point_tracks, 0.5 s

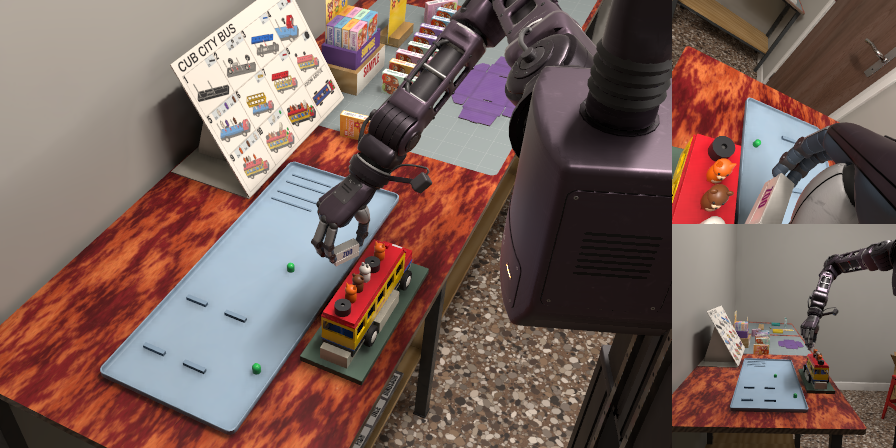R 12 36 1196, 0 75 66, -83 36 -42, 40, tips 13 12 104, 20 64 105, 6 64 105, -9 35 48, -18 34 44. Base. Camera 987, 0 -75 -66
0: (343.7, 185.6, 1.117)
1: (358.9, 239.3, 1.208)
2: (326.6, 254.0, 1.183)
3: (0.013, 0.012, 0.104)
4: (0.020, 0.064, 0.105)
5: (0.006, 0.064, 0.105)
6: (-0.009, 0.035, 0.048)
7: (-0.018, 0.034, 0.044)
base: (0.000, 0.000, 0.000)

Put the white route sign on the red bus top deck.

0: (367.4, 162.9, 1.131)
1: (379.7, 223.9, 1.211)
2: (350.5, 225.5, 1.208)
3: (0.013, 0.019, 0.104)
4: (0.020, 0.060, 0.105)
5: (0.006, 0.061, 0.104)
